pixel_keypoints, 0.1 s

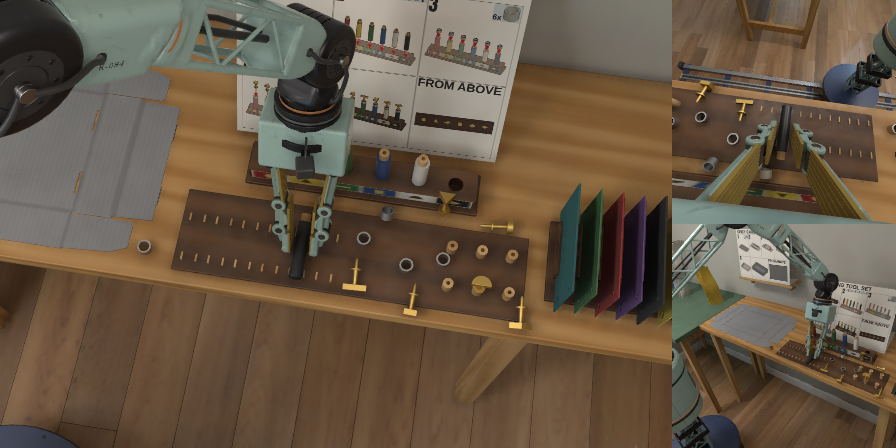R -52 19 1316, -6 71 71, -99 -14 6, 29. Base. Camera 1278, 0 -35 -94

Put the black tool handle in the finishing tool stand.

R468429501472518501458515500
